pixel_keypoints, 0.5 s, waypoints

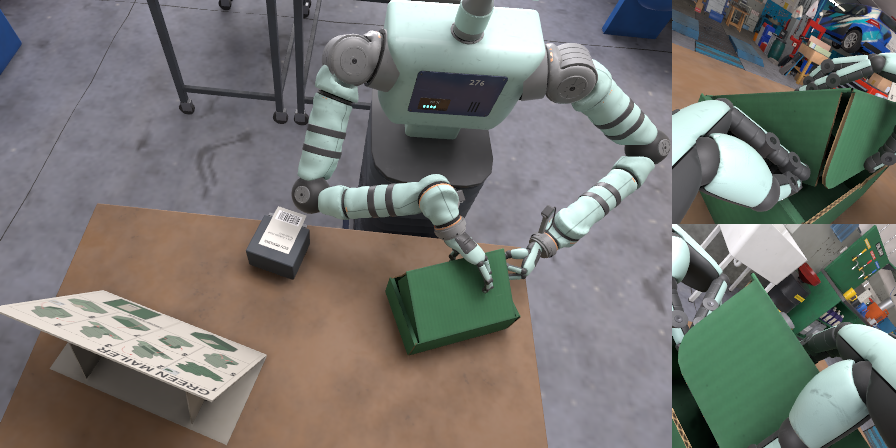R 293 107 1001, 12 67 73, 63 52 -58, 81, tips 14 -7 103, 18 92 103, 3 90 105. L 359 93 1046, -97 5 24, 9 -85 52, 0, tips 10 -37 102, 19 -38 104, 3 -44 106. Base. Camera 1023, 4 -51 -86

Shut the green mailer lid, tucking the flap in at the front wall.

R628513521609549515641583520t498501500i499492503m501498501 L710557501653553501654564501t501499499i501497501m500503498 B500500500
